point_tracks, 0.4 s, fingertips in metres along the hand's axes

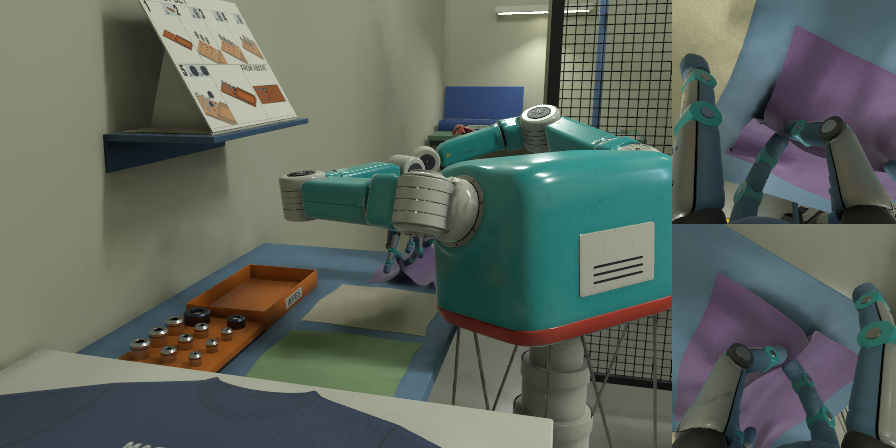R 226 49 1790, 1 98 22, 81 12 -57, 0, tips 0 -6 121, 75 0 122, 0 7 121, -80 0 120. L 160 88 1618, 2 98 22, -82 -11 57, 0, tips 0 9 120, 80 0 120, 0 -4 119, -76 0 122. Base. Camera 488, -1 -98 -22
0: (423.9, 196.3, 1.764)
1: (419.6, 241.7, 1.796)
2: (426.5, 242.8, 1.785)
3 thumb: (0.000, -0.006, 0.121)
4 index: (0.075, 0.000, 0.122)
5 middle: (0.000, 0.007, 0.121)
6 ring: (-0.080, 0.000, 0.120)
10: (403.9, 210.2, 1.592)
11: (400.0, 260.3, 1.624)
12: (407.5, 261.5, 1.613)
13 thumb: (0.000, 0.009, 0.120)
14 index: (0.080, 0.000, 0.120)
15 middle: (0.000, -0.004, 0.119)
16 ring: (-0.076, 0.000, 0.122)
base: (0.000, 0.000, 0.000)

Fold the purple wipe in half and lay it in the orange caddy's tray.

0: (424.0, 192.7, 1.762)
1: (419.8, 238.3, 1.794)
2: (426.7, 239.4, 1.783)
3 thumb: (0.000, 0.002, 0.116)
4 index: (0.076, 0.000, 0.122)
5 middle: (0.000, -0.007, 0.112)
6 ring: (-0.083, 0.000, 0.118)
10: (404.1, 206.4, 1.590)
11: (400.2, 256.6, 1.622)
12: (407.7, 257.8, 1.611)
13 thumb: (0.000, 0.001, 0.116)
14 index: (0.084, 0.000, 0.117)
15 middle: (0.000, 0.007, 0.112)
16 ring: (-0.075, 0.000, 0.122)
